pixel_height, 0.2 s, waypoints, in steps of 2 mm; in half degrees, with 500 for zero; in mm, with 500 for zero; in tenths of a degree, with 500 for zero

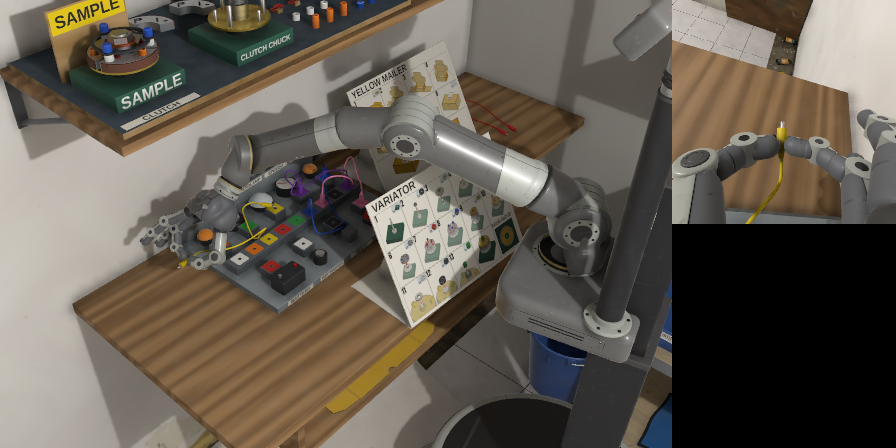R -347 1140 1293, -52 72 -46, -79 -20 58, 4, tips 0 -17 158, 30 94 176, 0 10 160, -30 94 176. Base. Camera 2116, -1 63 78, 100 1 0

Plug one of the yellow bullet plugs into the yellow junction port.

R181250504497501504496t500506496i500501500m500489493r500500500 B500500500
